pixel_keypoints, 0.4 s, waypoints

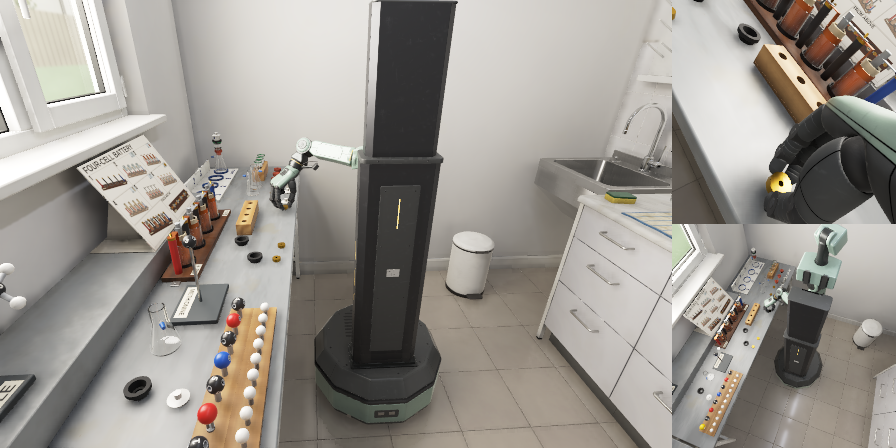R -220 -82 1529, -1 90 44, -84 24 -50, 18, tips 20 36 148, 31 74 150, 8 74 150, -13 49 72. Base. Camera 627, 1 -90 -44

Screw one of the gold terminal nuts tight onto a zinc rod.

R416400430422442429416444436t502519494i498491497m499491496r500502496 B500500500
